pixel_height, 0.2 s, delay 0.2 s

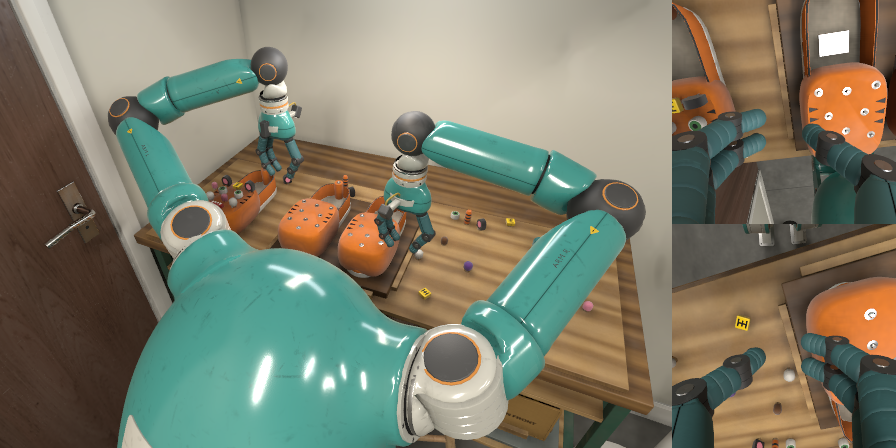R 118 545 623, 0 100 0, -80 0 60, 29, tips 0 -24 145, 12 22 146, -12 22 146. L -139 495 827, 0 100 0, 82 0 -58, 30, tips 0 24 145, 12 -23 146, -12 -23 146. Base. Camera 678, -2 62 78, 100 3 0

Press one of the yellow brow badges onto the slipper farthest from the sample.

R422273080500500500494t500504499i500497500m500497500 L281169183500500500501t500500501i500500499m500500499
